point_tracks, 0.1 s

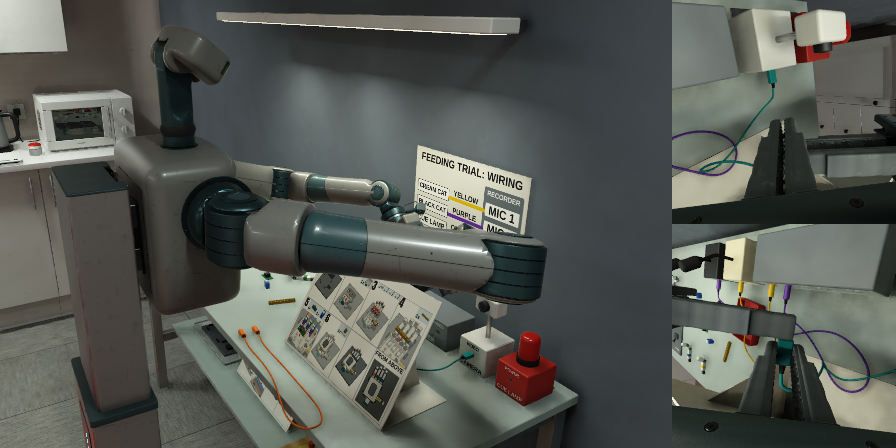R 199 155 1439, -30 44 85, 37 87 -32, 16. L 222 147 1461, 37 87 -32, 39 -46 -80, 3. Base. Camera 1638, 1 -94 -34
0: (437.8, 267.8, 1.337)
1: (412.9, 279.4, 1.445)
2: (419.0, 292.6, 1.433)
10: (404.2, 239.6, 1.500)
11: (426.1, 280.1, 1.452)
12: (421.3, 283.7, 1.470)
base: (0.000, 0.000, 0.000)

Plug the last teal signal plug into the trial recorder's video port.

0: (437.9, 267.8, 1.337)
1: (414.4, 282.3, 1.442)
2: (417.8, 289.7, 1.436)
10: (403.8, 239.8, 1.499)
11: (428.0, 278.6, 1.443)
12: (419.1, 285.4, 1.478)
base: (0.000, 0.000, 0.001)
